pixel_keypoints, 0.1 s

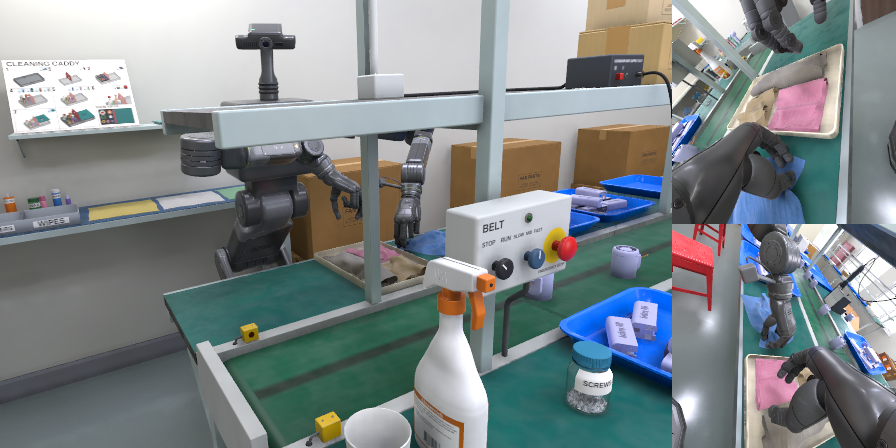R 35 -27 1349, 4 96 27, 100 -2 -7, 40, tips 15 20 125, 24 74 126, 6 74 125, -10 41 66, -22 39 60. L 204 58 1413, 5 96 27, 32 -27 91, 10, tips 15 -34 124, 23 -59 125, 6 -59 125, -10 -40 66, -22 -39 60. Base. Camera 461, -5 -96 -27

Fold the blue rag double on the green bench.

R509424500t500500500i500500500m500500500l500500500 L564471500565526503563531497t501499500i501496501m500500500r500500500l500500500 B500500500
